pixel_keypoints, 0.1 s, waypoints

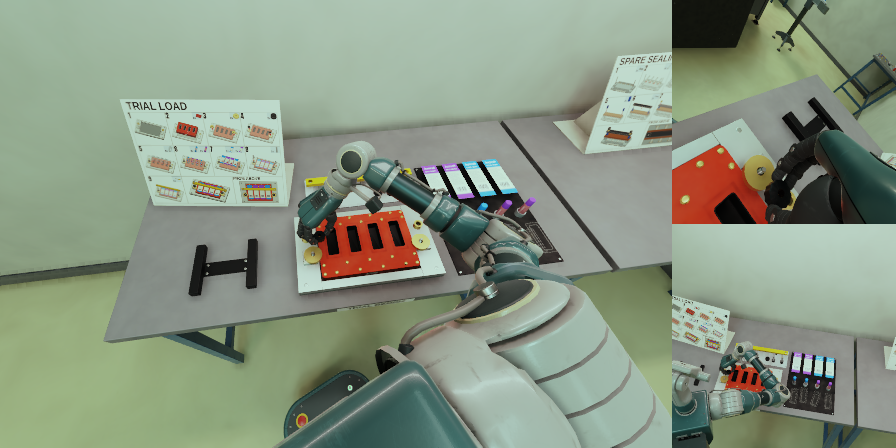R -42 28 670, 0 55 83, -88 40 -26, 22, tips 15 28 124, 24 64 125, 6 64 126, -10 42 56, -22 42 51. Base. Head -30 56. Camera 1541, 0 -56 -83

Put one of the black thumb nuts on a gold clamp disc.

R471489472480527473470535477t501520494i498489497m500490496r500500500l500500500 B500500500 E501499
